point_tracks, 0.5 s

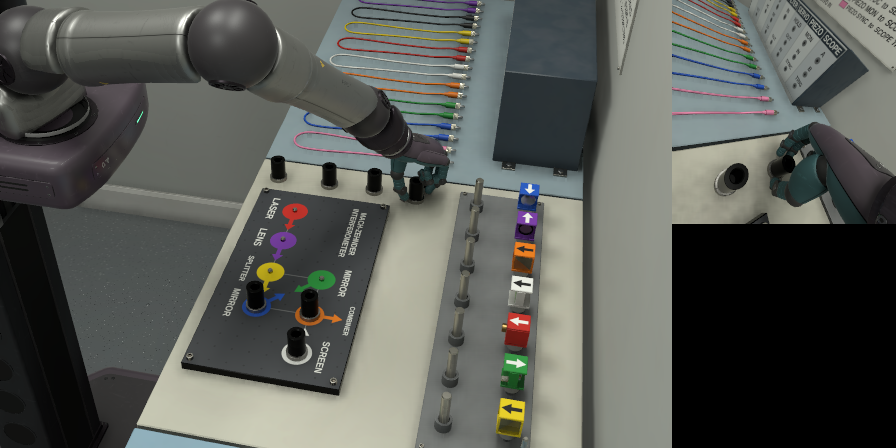R 134 -59 1467, 3 76 65, 84 -37 39, 30, tips 15 23 124, 24 69 125, 7 68 125, -10 40 66, -22 39 59. Base. Camera 915, 0 -77 -64
0: (417.2, 128.9, 1.389)
1: (402.8, 193.3, 1.457)
2: (427.0, 182.6, 1.477)
3: (0.015, 0.023, 0.124)
4: (0.024, 0.069, 0.125)
5: (0.007, 0.068, 0.125)
6: (-0.010, 0.040, 0.066)
7: (-0.022, 0.039, 0.059)
base: (0.000, 0.000, 0.000)

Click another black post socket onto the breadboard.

0: (417.1, 129.5, 1.389)
1: (406.3, 192.3, 1.460)
2: (423.7, 184.6, 1.475)
3: (0.015, 0.028, 0.124)
4: (0.024, 0.060, 0.125)
5: (0.006, 0.061, 0.125)
7: (-0.021, 0.039, 0.059)
